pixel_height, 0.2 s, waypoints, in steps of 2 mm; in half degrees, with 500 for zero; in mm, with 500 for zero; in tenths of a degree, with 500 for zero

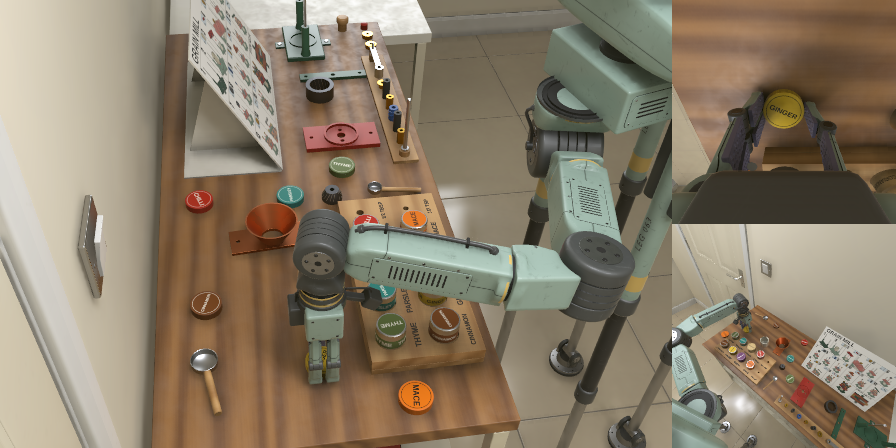R -13 947 688, -1 100 1, -14 -1 99, 51. Base. Camera 1817, 1 70 72, 100 -1 0

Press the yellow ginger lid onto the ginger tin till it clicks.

R320355436500499500489 B500500500
